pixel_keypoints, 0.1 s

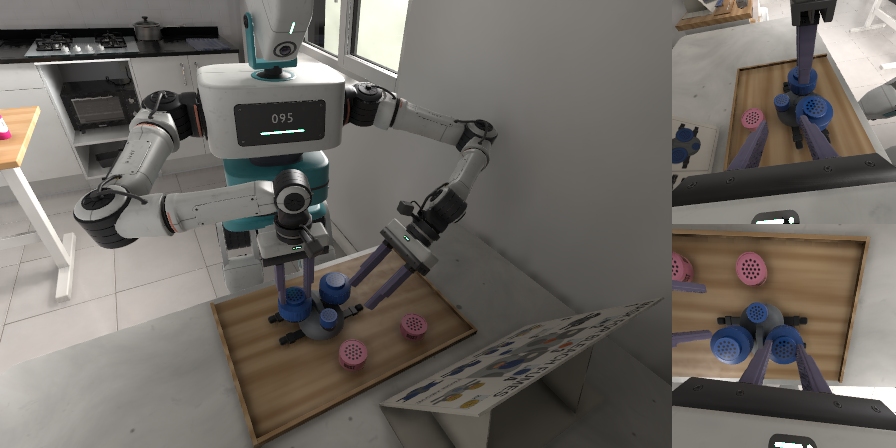R -89 151 747, -5 80 60, -93 18 -32, 44. L 60 150 759, -67 72 14, -45 -56 70, 60. Base. Camera 673, 5 -80 -60

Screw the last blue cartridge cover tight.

R457545508470607495446606520 L564542500 B500500500
